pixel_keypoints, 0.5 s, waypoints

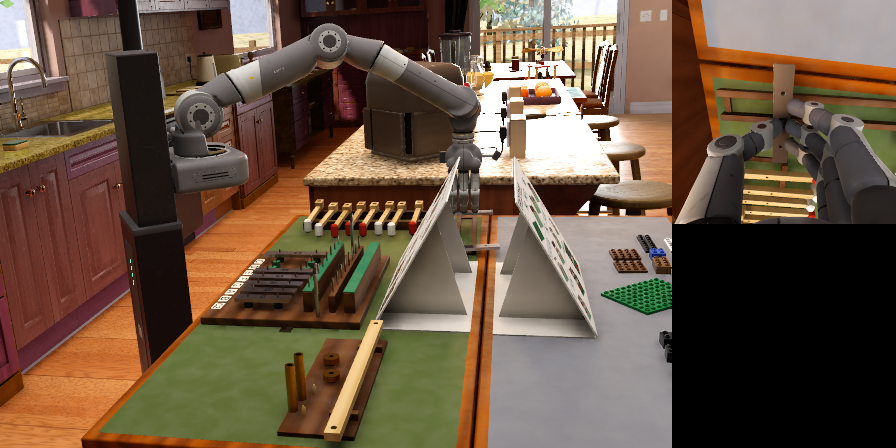R 358 -55 2140, 5 96 28, -16 28 -95, 3, tips 0 -14 176, 30 12 178, 0 12 178, -30 12 178. Base. Camera 627, -6 -96 -27

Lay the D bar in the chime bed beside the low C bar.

R579381500578443498581444502t500515493i500493497m500492497r500492497 B500500500
